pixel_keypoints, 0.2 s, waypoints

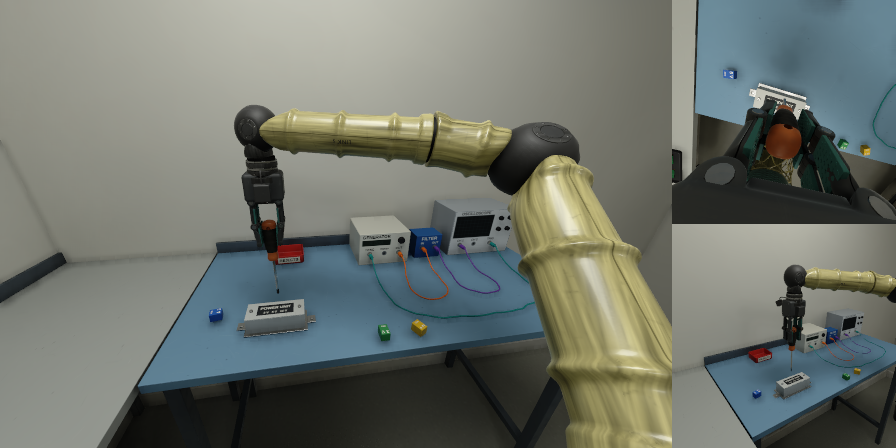R -154 25 562, 0 92 39, 99 -6 14, 31. Base. Camera 483, 0 -92 -39

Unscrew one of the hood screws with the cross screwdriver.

R451438448446518454465515453 B500500500
